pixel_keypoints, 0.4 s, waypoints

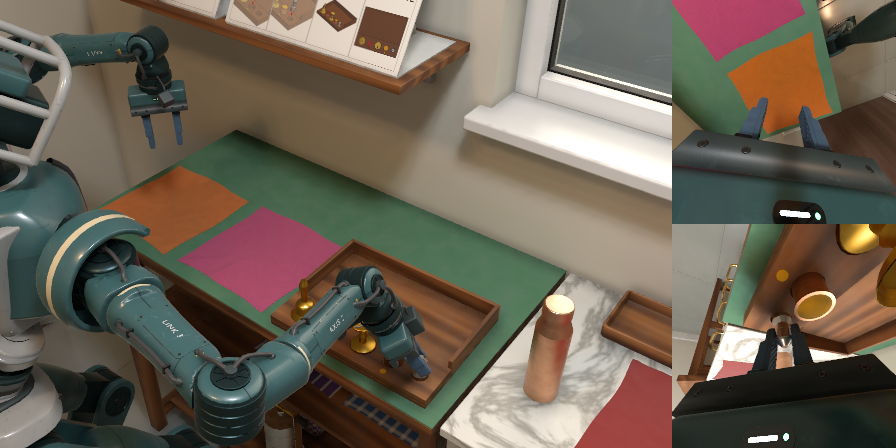R 143 233 1239, 51 66 55, -11 -59 80, 20. L -354 -175 1530, 2 80 60, -97 15 -16, 44. Base. Camera 983, -2 -80 -60

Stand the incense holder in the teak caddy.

R550644501587723496580689505 L320295500 B500500500
